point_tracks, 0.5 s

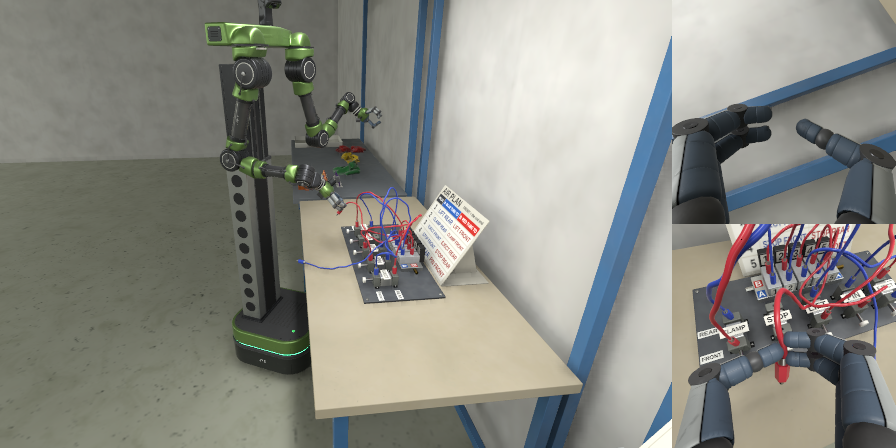R 40 -71 1696, 71 69 11, -15 30 -94, 0, tips 0 -9 128, 12 8 130, -12 8 130. L 263 -611 2233, 85 35 -40, 8 66 74, 23, tips 0 21 130, 12 -20 130, -12 -20 131. Base. Camera 804, 0 -91 -40
0: (324.8, 188.0, 1.683)
1: (344.4, 206.4, 1.705)
2: (343.8, 207.6, 1.686)
3: (0.000, -0.009, 0.128)
4: (0.012, 0.008, 0.130)
5: (-0.012, 0.008, 0.130)
10: (362.0, 113.8, 2.281)
11: (379.9, 121.9, 2.249)
12: (379.9, 115.4, 2.216)
13: (0.000, 0.021, 0.130)
14: (0.012, -0.020, 0.130)
15: (-0.012, -0.020, 0.131)
base: (0.000, 0.000, 0.000)

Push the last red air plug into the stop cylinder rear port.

0: (337.6, 203.0, 1.715)
1: (362.2, 213.2, 1.718)
2: (361.7, 214.4, 1.699)
3: (0.000, 0.003, 0.119)
4: (0.012, -0.003, 0.124)
5: (-0.012, -0.003, 0.124)
10: (362.0, 113.8, 2.281)
11: (379.9, 121.9, 2.249)
12: (380.0, 115.4, 2.216)
13: (0.000, 0.022, 0.129)
